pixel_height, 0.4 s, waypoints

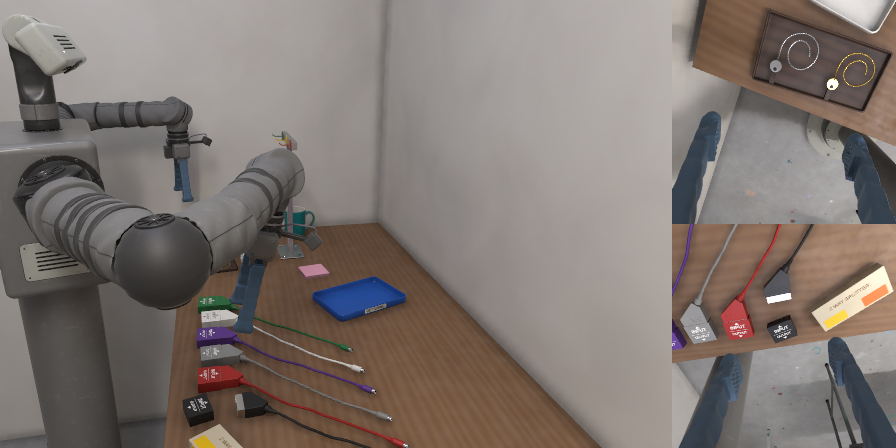R -160 447 815, -25 97 -7, 25 0 -97, 89. L -479 450 1581, 1 100 0, 45 0 -89, 124. Camera 663, 1 33 95, 100 -2 0

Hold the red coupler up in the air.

R235316156500500500481 L200205213502505494500
